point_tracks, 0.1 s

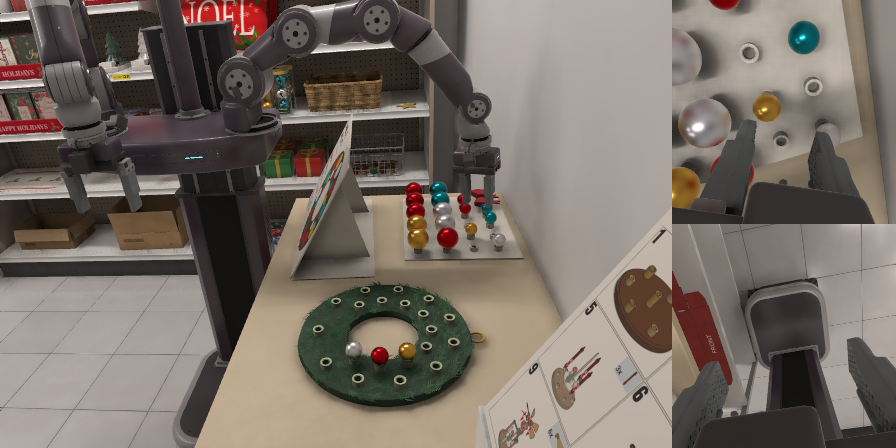R -427 -38 918, 8 88 46, -99 3 12, 94. L 333 -58 1143, 16 88 44, 82 12 -56, 43. Base. Camera 616, -8 -88 -46
0: (87.7, 141.6, 0.862)
1: (136.5, 201.8, 0.911)
2: (79.6, 203.9, 0.924)
10: (474.8, 149.8, 1.091)
11: (490.2, 199.7, 1.126)
12: (463.9, 197.2, 1.161)
base: (0.000, 0.000, 0.000)

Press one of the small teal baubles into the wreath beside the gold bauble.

0: (87.7, 141.6, 0.862)
1: (136.5, 201.7, 0.911)
2: (79.6, 203.9, 0.924)
10: (480.0, 144.0, 1.131)
11: (495.6, 190.9, 1.172)
12: (469.0, 190.6, 1.199)
